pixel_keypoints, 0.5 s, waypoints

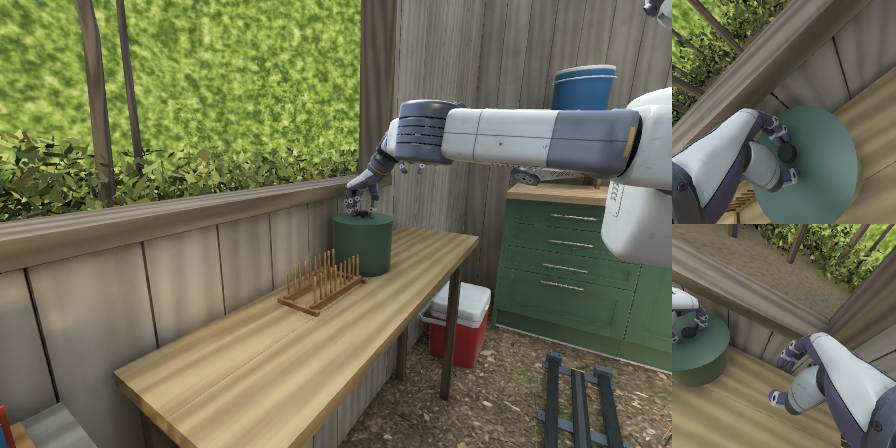R 259 -184 1080, -15 99 2, -82 -14 55, 38, tips 15 21 125, 24 73 126, 6 73 125, -10 41 66, -21 39 60. L 80 -33 949, 1 97 23, 78 14 -61, 40, tips 15 -19 125, 24 -74 126, 7 -73 125, -10 -40 58, -21 -39 53. Base. Camera 362, 0 -97 -24

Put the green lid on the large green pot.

R580366500t500500500i500500500m500500501l500500500 L526421500533483502518480497t500492499i500499500m500502499r500500507l500500506
